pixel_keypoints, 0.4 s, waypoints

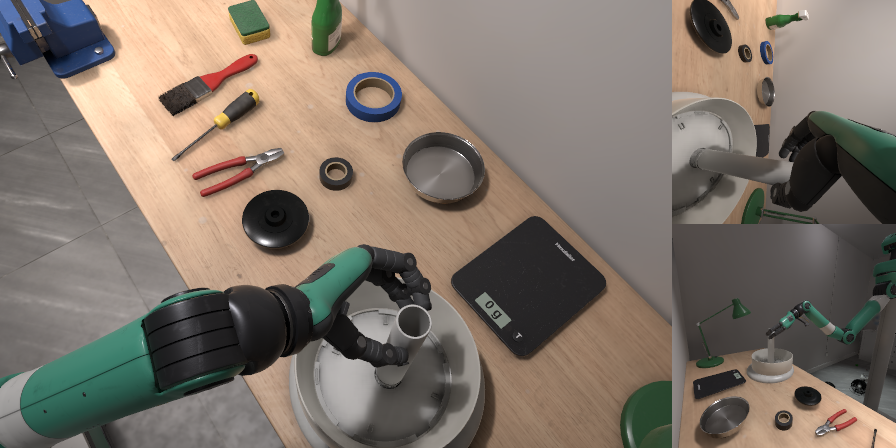R 76 119 626, 71 52 47, 29 -83 48, 44, tips 22 25 153, 30 90 155, 6 90 155. Camera 837, 3 -49 -87

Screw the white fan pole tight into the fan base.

R493671440577695499555625493t500500500m500500500
